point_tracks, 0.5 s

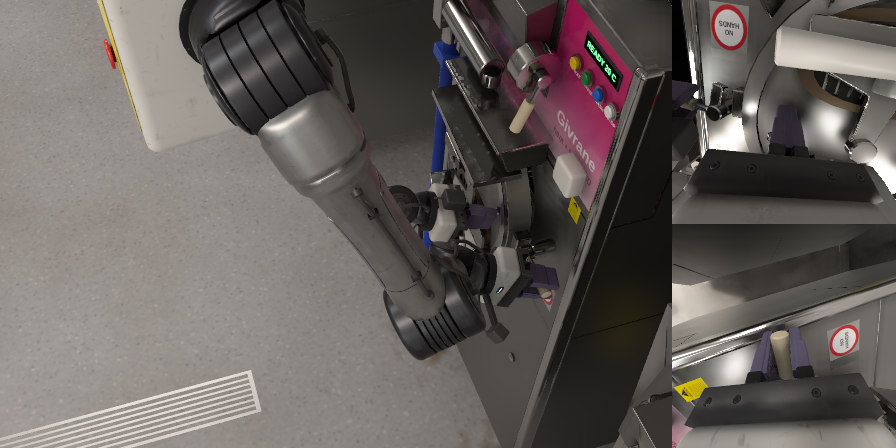R 345 97 1379, 96 15 23, -27 60 75, 17. L 264 -10 1481, 96 11 25, -7 -78 62, 0. Base. Camera 2049, -3 -62 -78
0: (477.5, 272.2, 1.352)
1: (550.3, 275.8, 1.365)
2: (539.9, 288.2, 1.393)
10: (420.8, 209.6, 1.452)
11: (483.7, 212.8, 1.487)
12: (485.8, 221.7, 1.475)
base: (0.000, 0.000, 0.000)

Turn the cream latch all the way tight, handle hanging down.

0: (474.2, 271.5, 1.353)
1: (544.7, 277.8, 1.372)
2: (539.1, 284.5, 1.387)
10: (430.6, 207.5, 1.453)
11: (493.2, 211.0, 1.489)
12: (495.3, 219.8, 1.477)
